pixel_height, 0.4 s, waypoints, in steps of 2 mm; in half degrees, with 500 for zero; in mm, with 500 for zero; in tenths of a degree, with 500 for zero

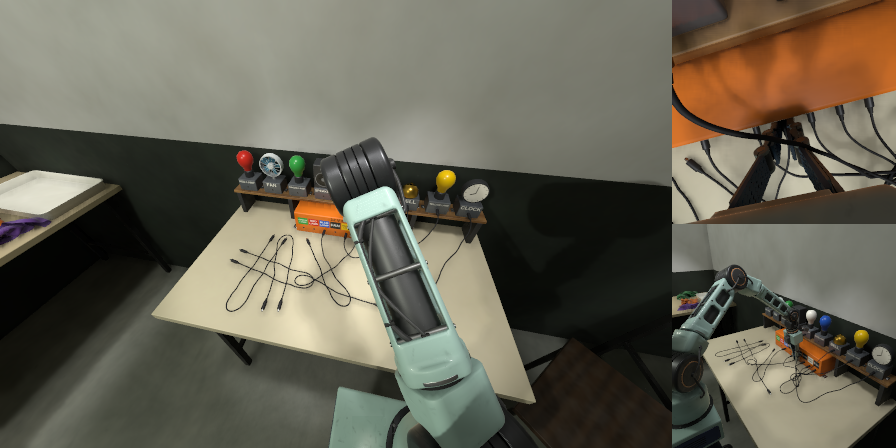R 82 649 618, 4 98 18, 98 -1 -20, 10. Base. Camera 1512, 0 68 73, 100 0 0

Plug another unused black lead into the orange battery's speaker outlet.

R356232433504500499490
